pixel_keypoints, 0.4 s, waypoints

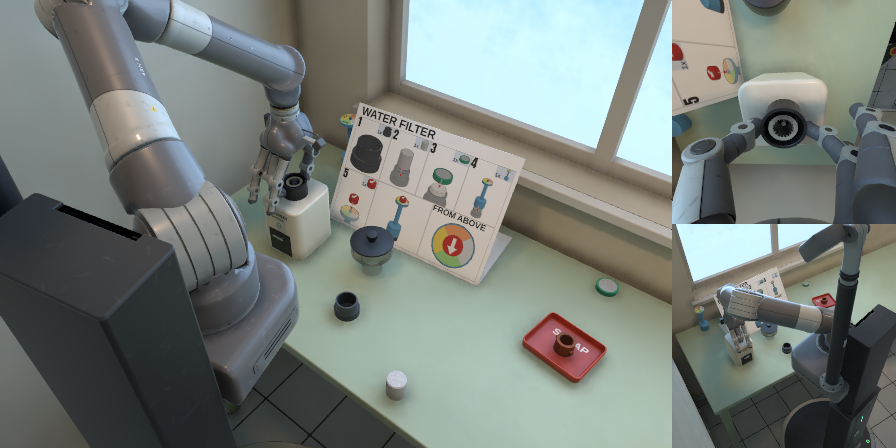R -99 -98 1312, 3 74 68, -68 51 -53, 51, tips 0 -39 176, 30 94 177, 0 35 178, -30 95 176. Base. Camera 993, -4 -74 -68

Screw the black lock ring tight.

R451370498483409518429463478t500447501i500497501m500551501r500496501 B500500500
